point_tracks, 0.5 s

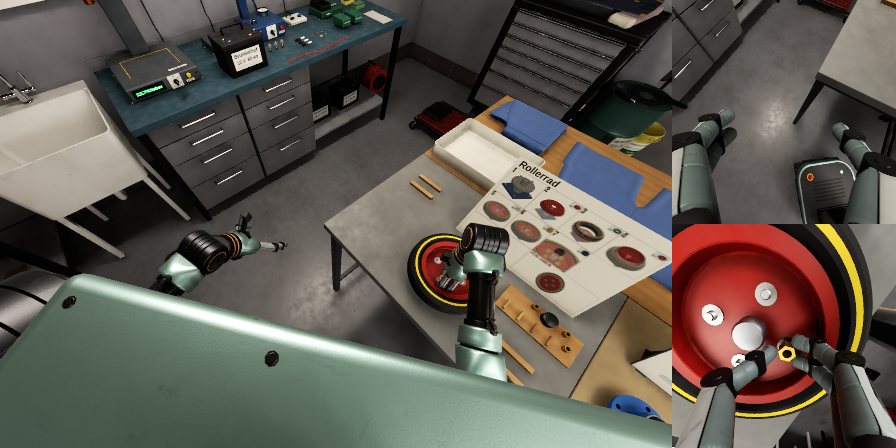R 318 156 732, 0 51 86, -38 80 -47, 16, tips 0 -17 145, 12 16 147, -12 15 146. L -211 39 730, 25 -8 97, 92 34 -21, 107, tips 0 63 145, 12 -61 147, -12 -62 147. Base. Camera 797, 0 -51 -86
0: (460.0, 260.3, 0.629)
1: (443.5, 270.6, 0.740)
2: (441.4, 281.3, 0.723)
3: (0.000, -0.017, 0.145)
4: (0.012, 0.016, 0.147)
5: (-0.012, 0.015, 0.146)
10: (238.1, 242.4, 0.614)
11: (282.3, 243.9, 0.717)
12: (245.4, 228.8, 0.743)
13: (0.000, 0.063, 0.145)
14: (0.012, -0.061, 0.147)
15: (-0.012, -0.062, 0.147)
base: (0.000, 0.000, 0.000)

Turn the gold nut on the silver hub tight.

0: (459.8, 260.3, 0.630)
1: (443.0, 273.0, 0.737)
2: (441.6, 278.9, 0.728)
3: (0.000, -0.013, 0.146)
4: (0.012, 0.012, 0.146)
5: (-0.012, 0.013, 0.147)
15: (-0.012, -0.062, 0.146)
